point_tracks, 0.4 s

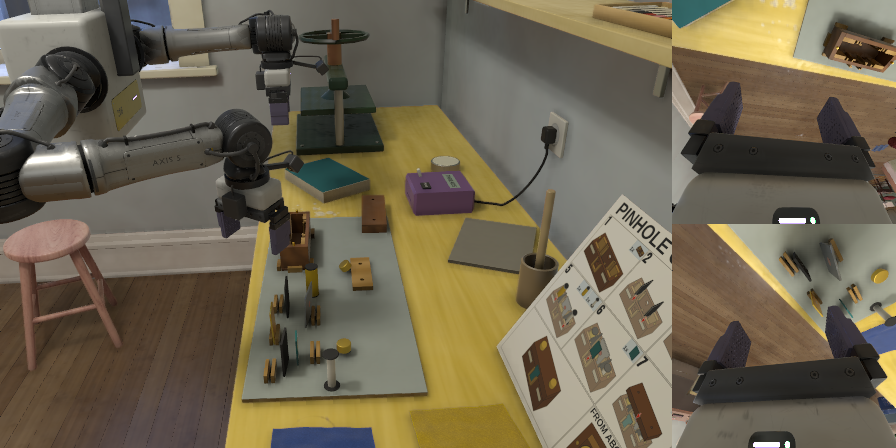R -135 18 921, 3 85 53, 85 25 -46, 94. L -126 -253 1260, 3 89 46, 6 45 -89, 94. Base. Camera 607, -3 -89 -46
0: (245.4, 168.9, 0.858)
1: (227.7, 225.2, 0.947)
2: (281.7, 242.9, 0.895)
10: (275.5, 57.9, 1.205)
11: (278.9, 119.2, 1.209)
12: (280.3, 105.3, 1.310)
base: (0.000, 0.000, 0.000)

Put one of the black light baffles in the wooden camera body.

0: (267.8, 180.0, 0.881)
1: (241.5, 242.3, 0.948)
2: (306.7, 246.2, 0.932)
10: (275.5, 57.7, 1.205)
11: (278.9, 119.0, 1.209)
12: (280.3, 105.2, 1.310)
